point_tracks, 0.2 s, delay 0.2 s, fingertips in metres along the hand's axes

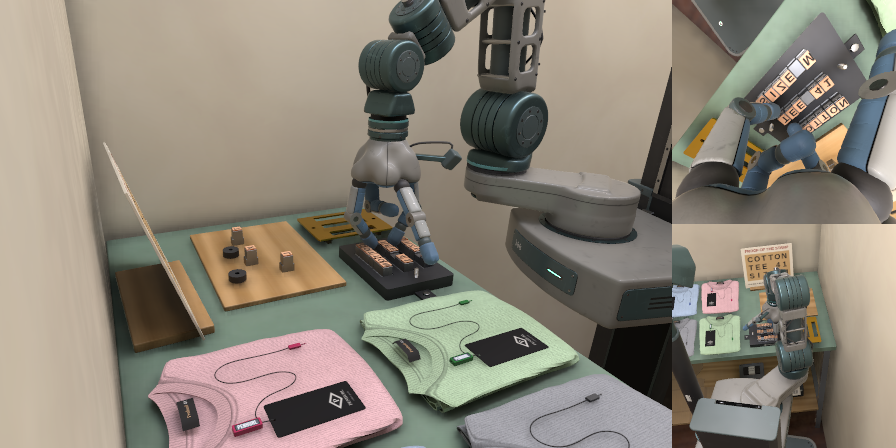R 75 20 783, -1 94 35, -90 14 -41, 21, tips 0 -20 158, 126 0 136, 0 20 157, 23 0 98. Base. Camera 353, 2 -93 -37
0: (385.3, 162.2, 0.741)
1: (392.7, 233.6, 0.791)
2: (370.8, 237.6, 0.775)
3 thumb: (0.000, -0.020, 0.158)
4 index: (0.126, 0.000, 0.136)
5 middle: (0.000, 0.020, 0.157)
6 ring: (0.023, 0.000, 0.098)
base: (0.000, 0.000, 0.000)

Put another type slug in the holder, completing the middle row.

0: (385.4, 162.5, 0.741)
1: (392.5, 233.9, 0.791)
2: (370.8, 237.8, 0.775)
3 thumb: (0.000, -0.022, 0.158)
